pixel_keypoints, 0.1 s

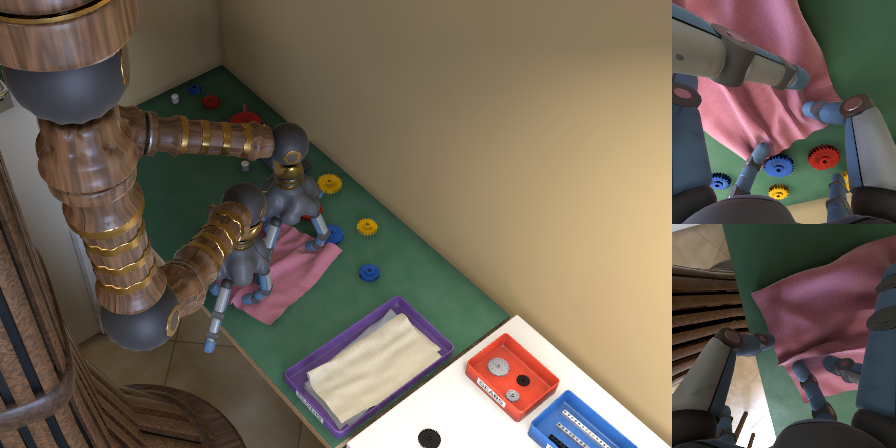R -214 141 1855, -17 62 76, 96 29 -2, 43, tips 0 -32 179, 146 0 158, 0 32 178, -145 0 158. L -98 27 1960, -2 64 76, -90 -35 27, 76, tips 0 49 178, 135 0 166, 0 -47 177, -134 0 168. Base. Camera 2297, 3 -66 -75

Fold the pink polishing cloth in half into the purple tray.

R400549500t500500500i500500500m500500500r500500500 L453459497432502498475527497t500506501i509500493m500492502r492500493 B500500500
